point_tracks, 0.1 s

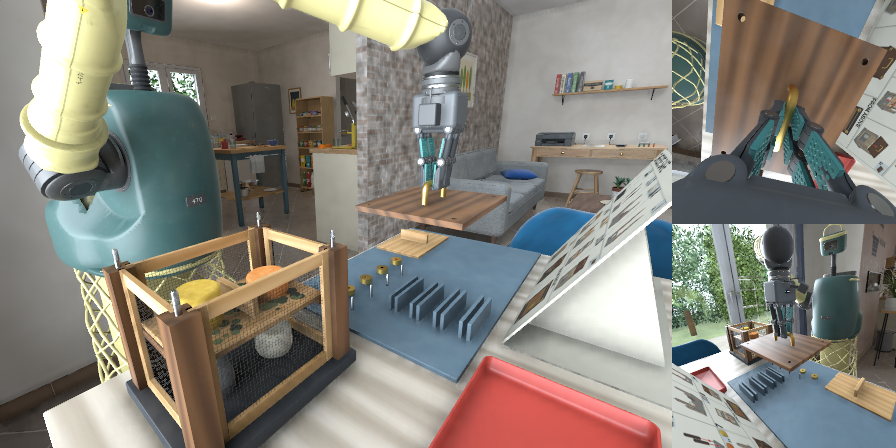R 185 -85 595, 3 96 28, 76 16 -63, 11. Base. Camera 328, -3 -96 -29
0: (438.4, 109.1, 0.561)
1: (426.7, 176.9, 0.605)
2: (442.6, 178.1, 0.585)
base: (0.000, 0.000, 0.000)

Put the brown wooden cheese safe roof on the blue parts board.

0: (452.6, 123.4, 0.594)
1: (443.7, 186.9, 0.634)
2: (453.7, 187.8, 0.622)
